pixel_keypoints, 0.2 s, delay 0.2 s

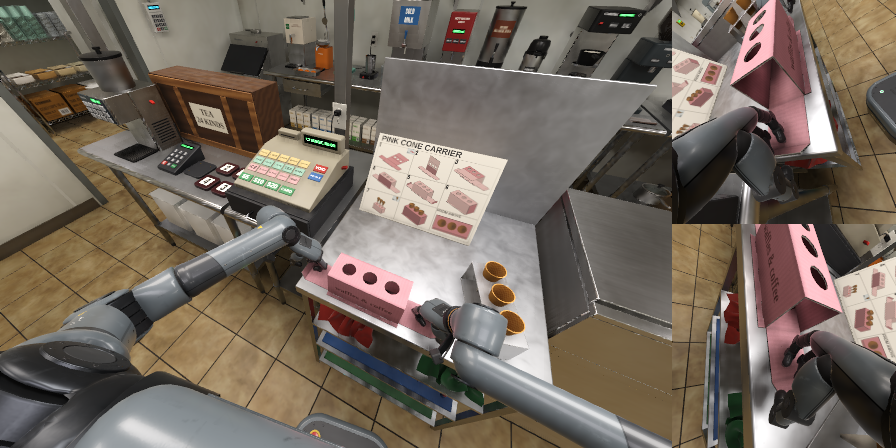R 253 284 619, 23 76 61, -33 -52 78, 21, tips 17 20 108, 26 72 109, 6 44 75, -13 40 67. L -92 139 764, -15 63 76, -99 -11 -10, 21, tips 17 -21 108, 26 -72 109, 6 -44 75, -13 -41 67. Base. Camera 1530, 0 -70 -72

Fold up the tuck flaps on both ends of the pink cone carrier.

R597621479598667488590650478t500504500i500497501m500500500r500500500 L474528496463558496478560497t500500500i500499501m500500500r500500500 B500500500
